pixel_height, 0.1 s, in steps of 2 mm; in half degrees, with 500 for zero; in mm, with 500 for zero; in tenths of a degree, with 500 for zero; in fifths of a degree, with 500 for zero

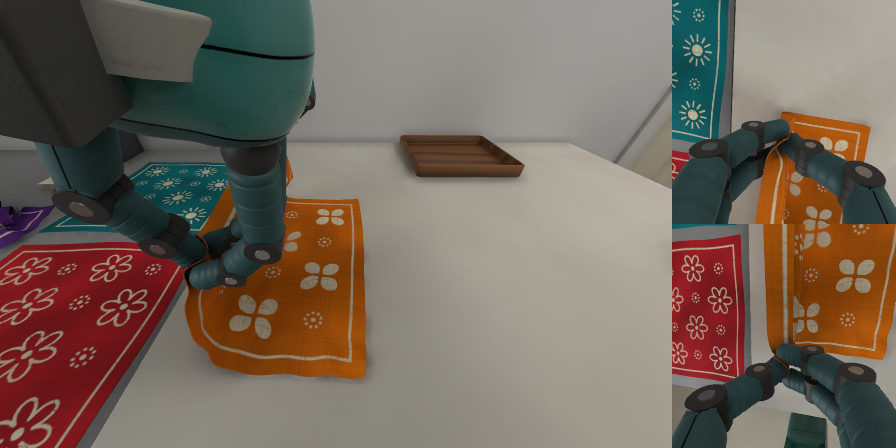R -81 102 103, -27 95 16, 96 26 7, 0, tips 0 -4 144, 12 2 145, -12 5 145. L -82 102 371, -10 98 17, 99 10 4, 0, tips 0 5 144, 12 -4 145, -12 -5 146. Base. Head 0 38. Camera 1036, 0 61 79, 100 0 0

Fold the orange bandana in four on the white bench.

R220265462500498504500t500509496i500494496m500492496 L290130463501498505500t500491495i500506497m500508497 B500500500
